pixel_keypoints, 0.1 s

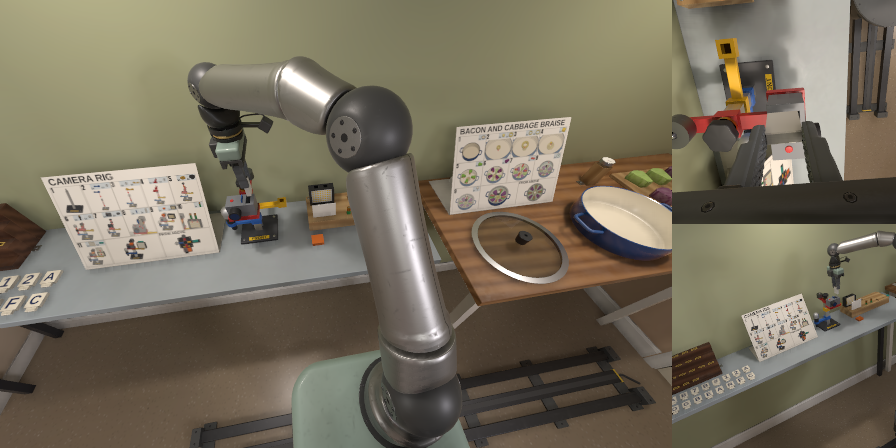R -236 -117 642, 0 64 76, 16 75 -64, 30. Base. Camera 721, 0 -64 -76

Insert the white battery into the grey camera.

R390375510406433494406440524 B500500500
